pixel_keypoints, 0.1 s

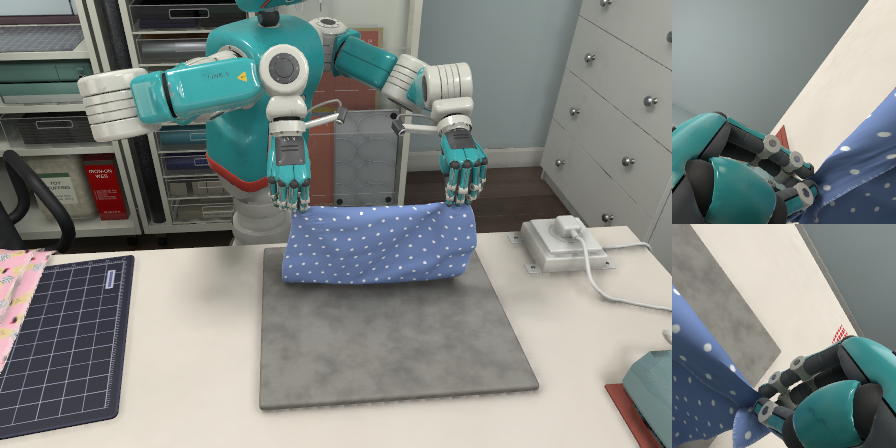R -46 -22 685, -2 77 64, 12 64 -76, 0, tips 11 24 81, 14 33 82, 2 28 82, -8 29 80, -18 30 72. L 154 -29 698, 3 96 27, -10 -27 96, 0, tips 11 -20 81, 16 -28 81, 4 -27 82, -8 -28 80, -17 -30 72. Camera 551, 1 -81 -59

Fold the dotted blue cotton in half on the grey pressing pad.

R461396515464510508466525507t500507497i500496498m501498498l500500500 L618371520615507507620511506t500491497i497505498m500501499r500500500l499499500
